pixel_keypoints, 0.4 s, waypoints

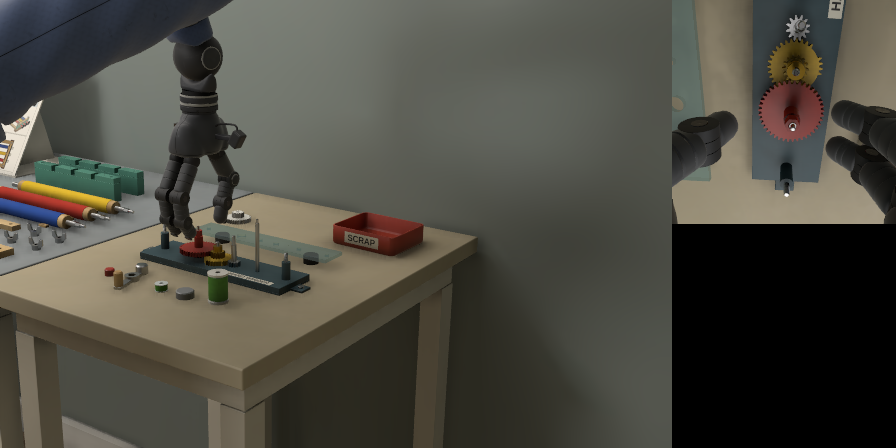R -220 -9 1507, -2 96 29, -55 23 -80, 69, tips 0 -47 176, 15 45 178, -15 45 178. Base. Camera 506, 2 -96 -29

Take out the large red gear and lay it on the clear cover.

R362421507382517508344538505t500500500i500500500m500500500 B500500500
